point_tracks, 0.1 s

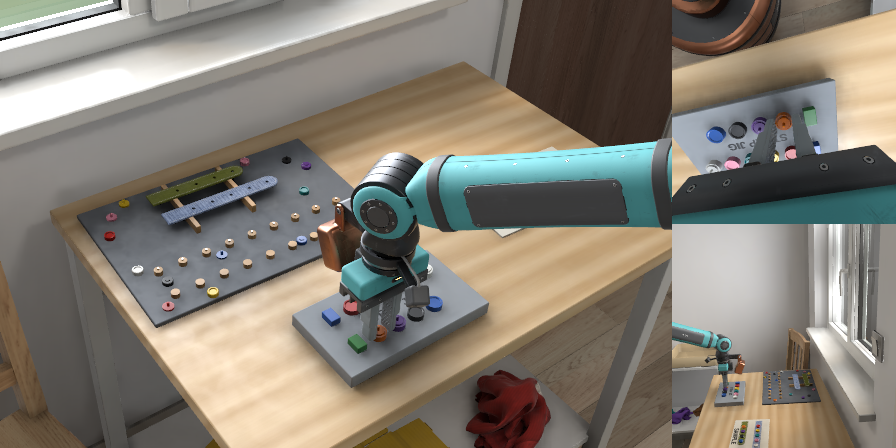R 58 137 1210, -5 76 64, -80 35 -48, 22. Base. Camera 923, 4 -77 -64
0: (385.4, 259.0, 1.132)
1: (390.0, 317.8, 1.220)
2: (365.7, 330.5, 1.200)
base: (0.000, 0.000, 0.000)

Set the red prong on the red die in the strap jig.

0: (385.4, 250.8, 1.125)
1: (389.9, 310.6, 1.212)
2: (365.5, 323.2, 1.192)
